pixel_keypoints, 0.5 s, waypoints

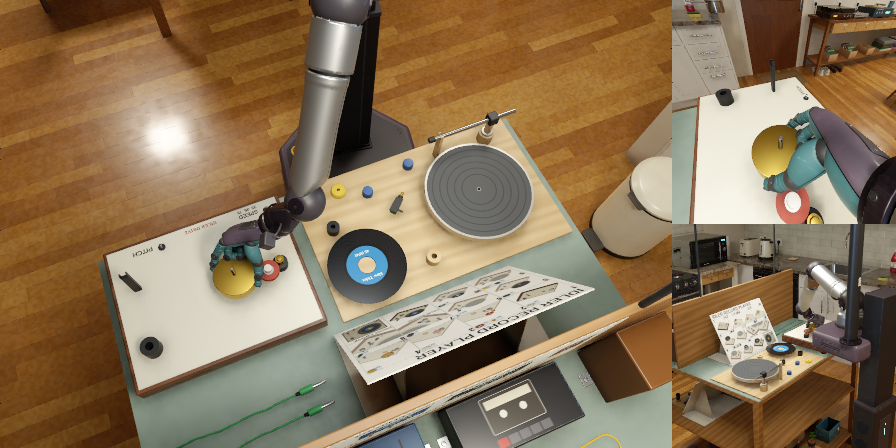R -204 101 1122, -18 82 54, -94 -30 15, 57, tips 15 -1 124, 15 96 126, 6 46 63, -10 43 56, -22 41 51. Base. Camera 1161, 0 -42 -91

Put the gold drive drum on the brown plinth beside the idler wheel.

R405499500419580500382561501t501495500i501506499m500500500r500500500l501499501 B500500500
